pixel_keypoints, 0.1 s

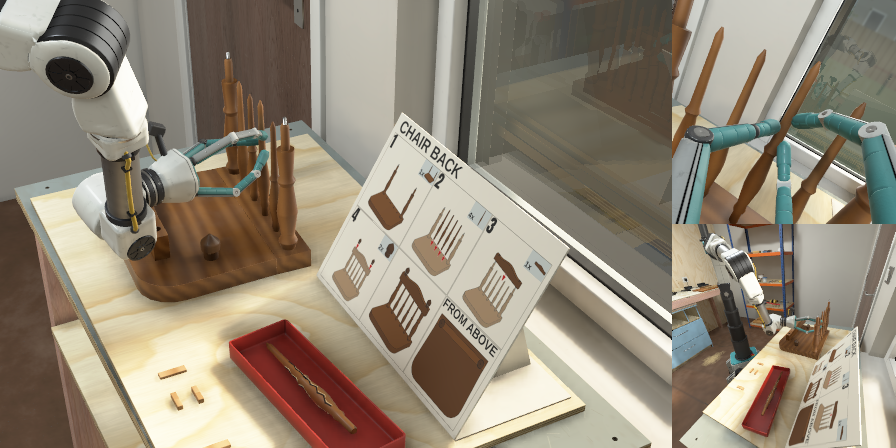R -127 -130 1750, 75 -35 56, 66 45 -60, 17, tips 0 -11 201, 17 6 199, -14 8 200. Base. Camera 1018, 0 -84 -54

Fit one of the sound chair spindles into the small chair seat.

R364421502419382500427390505t500516494i498489498m503489497 B500500500
